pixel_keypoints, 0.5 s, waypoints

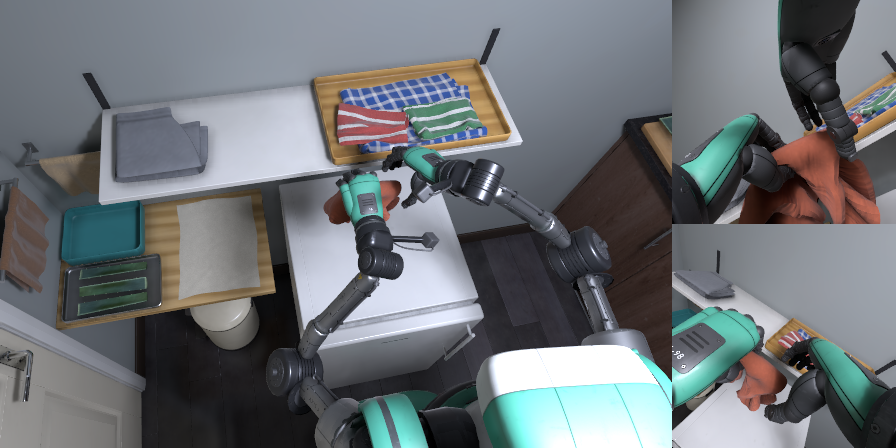R 127 -82 965, -33 39 86, -38 -89 25, 72, tips 15 3 124, 21 90 126, 4 90 125, -12 90 122, -27 92 108. L 51 -85 975, -16 -27 95, 11 95 29, 3, tips 15 -28 124, 20 -46 124, 4 -46 125, -13 -47 122, -28 -49 109. Base. Camera 1360, 4 -47 -88

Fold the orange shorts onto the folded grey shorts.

R585402511566477509547415511t500500500i500500500m500500500r500500500l500500500 L537456499524444498523432500t502480493i500512494m501505497r500499500l500500500 B500500500
